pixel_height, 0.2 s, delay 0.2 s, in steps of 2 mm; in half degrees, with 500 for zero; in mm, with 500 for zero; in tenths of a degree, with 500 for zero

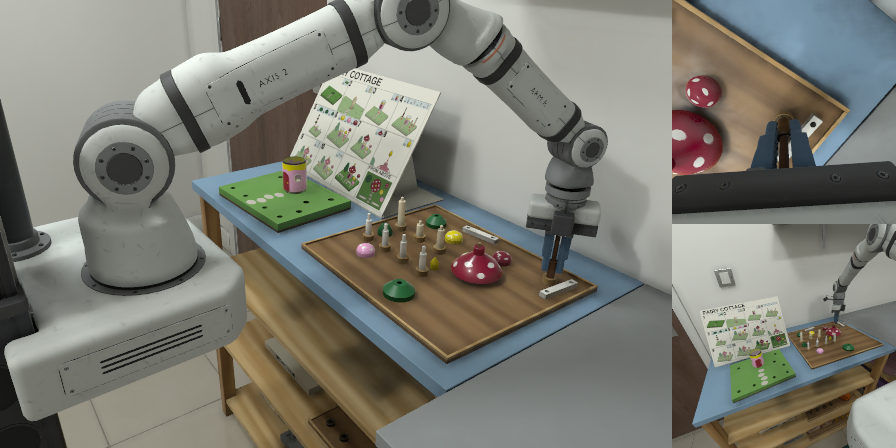R 386 498 866, 0 100 0, 94 0 -33, 13. Base. Camera 1342, 0 44 90, 100 -1 0

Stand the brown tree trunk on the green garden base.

R551250434500500500488 B500500500
